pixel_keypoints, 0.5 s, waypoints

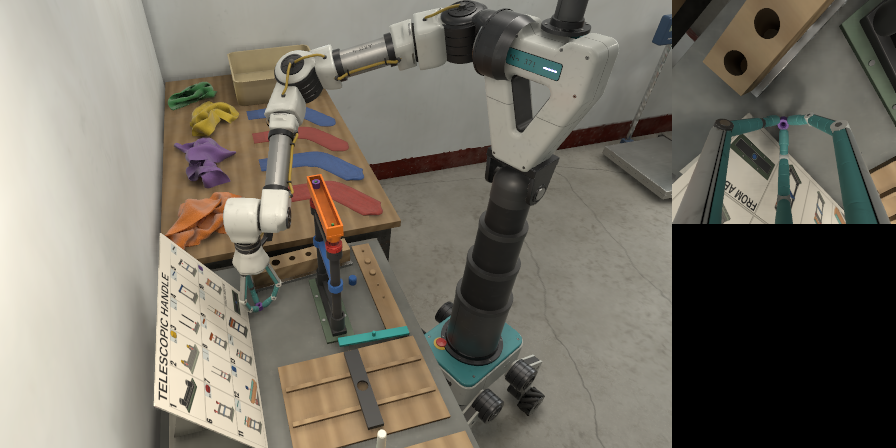R -196 204 1199, 1 76 65, 58 52 -62, 13, tips 0 -14 199, 11 6 199, -12 6 199. Base. Camera 951, -2 -76 -65

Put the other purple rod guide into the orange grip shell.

R415556482420602480423610487t500504499i494497498m506497498 B500500500
